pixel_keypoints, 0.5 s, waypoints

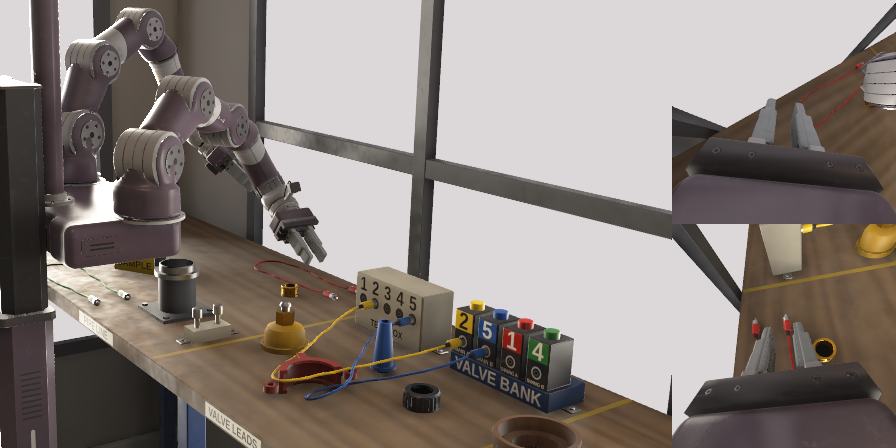R -48 70 2113, 49 72 -49, -79 12 -61, 28. L -208 -100 2369, 72 69 10, -9 23 -97, 25. Base. Camera 631, 3 -97 -23

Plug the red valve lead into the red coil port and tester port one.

R466538486501595486483600485 L381388500 B500500500
